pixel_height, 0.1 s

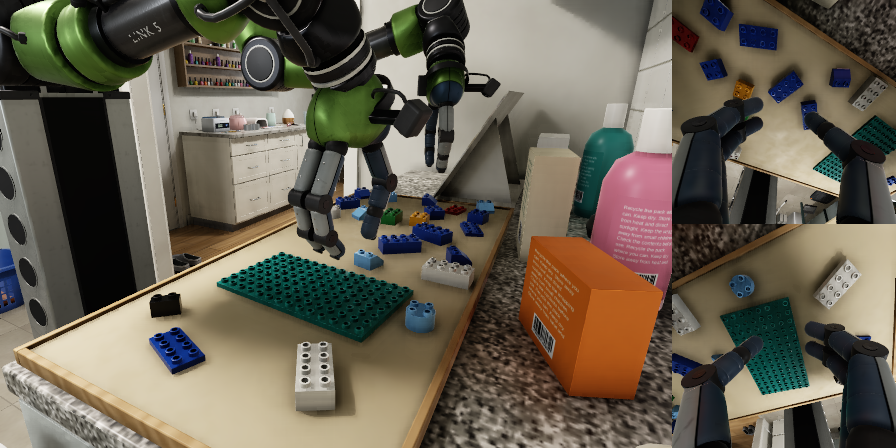R 14 129 378, 0 100 0, -70 0 -72, 43, tips 0 -31 145, 12 30 146, -12 30 146. L 172 99 668, 0 100 0, -11 0 -99, 43, tips 0 30 145, 12 -30 147, -12 -30 147. Base. Camera 251, 0 30 95, 100 0 0

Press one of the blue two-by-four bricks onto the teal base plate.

R352232121500500500499t500500500i500500500m500500500 L440160150500500500501t500500500i500500500m500500500
